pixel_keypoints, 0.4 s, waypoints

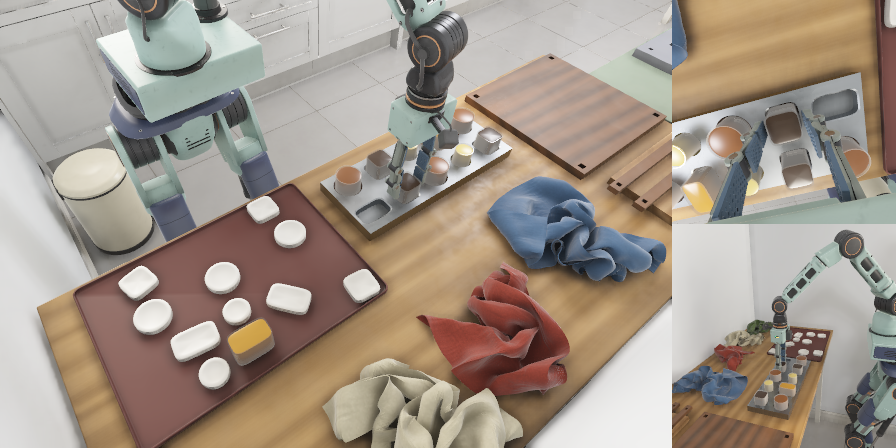R 137 -84 848, -3 63 78, -80 45 -39, 54. Base. Camera 669, 2 -62 -78

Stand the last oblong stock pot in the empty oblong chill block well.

R582327436585397445555423442
